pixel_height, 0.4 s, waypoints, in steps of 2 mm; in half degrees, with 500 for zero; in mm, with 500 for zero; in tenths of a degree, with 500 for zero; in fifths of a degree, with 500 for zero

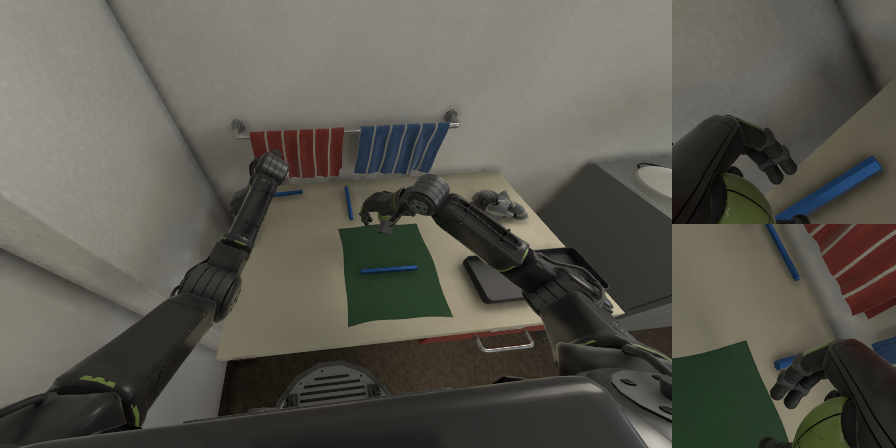R 112 501 409, 7 99 8, -69 -1 73, 32, tips 15 23 125, 24 70 125, 7 71 125, -10 40 66, -22 39 59. L -257 525 462, -1 100 0, 100 1 -6, 34, tips 15 -22 125, 24 -71 125, 7 -71 125, -10 -40 66, -21 -39 60. Base. Head -6 50. Camera 1357, 0 77 64, 100 0 0

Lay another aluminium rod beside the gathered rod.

R361206424505448495500t500500500i500500500m500500500r500500500l500501499 L253216416500500500499t500500500i500500500m500500500r500500500l500499500 B500500500 E500500
